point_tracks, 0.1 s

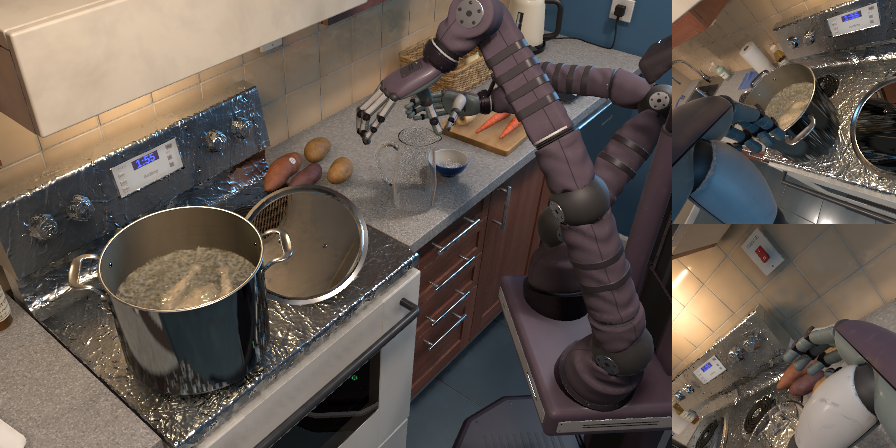R 238 -277 1810, -76 53 -36, -62 -47 63, 114, tips 15 -29 135, 21 111 139, 4 110 140, -13 112 135, -28 109 119. L 123 -171 1285, 1 80 61, 100 -4 3, 114, tips 15 24 137, 21 -109 141, 4 -109 140, -13 -110 136, -28 -111 118. Camera 1130, -1 -79 -61
0: (459.0, 94.8, 1.853)
1: (445.4, 126.2, 1.768)
2: (408.8, 107.1, 1.852)
3: (0.015, -0.029, 0.135)
4: (0.021, 0.111, 0.139)
5: (0.004, 0.110, 0.140)
6: (-0.013, 0.112, 0.135)
7: (-0.028, 0.109, 0.119)
10: (404.5, 69.8, 1.213)
11: (437.7, 128.9, 1.287)
12: (365.2, 131.6, 1.283)
13: (0.015, 0.024, 0.137)
14: (0.021, -0.109, 0.141)
15: (0.004, -0.109, 0.140)
16: (-0.013, -0.110, 0.136)
17: (-0.028, -0.111, 0.118)

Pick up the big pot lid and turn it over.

0: (443.8, 90.4, 1.831)
1: (432.1, 122.5, 1.745)
2: (395.8, 110.0, 1.831)
3: (0.015, -0.022, 0.138)
4: (0.021, 0.099, 0.140)
5: (0.004, 0.098, 0.140)
6: (-0.013, 0.100, 0.136)
7: (-0.027, 0.098, 0.120)
10: (404.4, 69.9, 1.213)
11: (437.6, 129.0, 1.287)
12: (365.1, 131.6, 1.284)
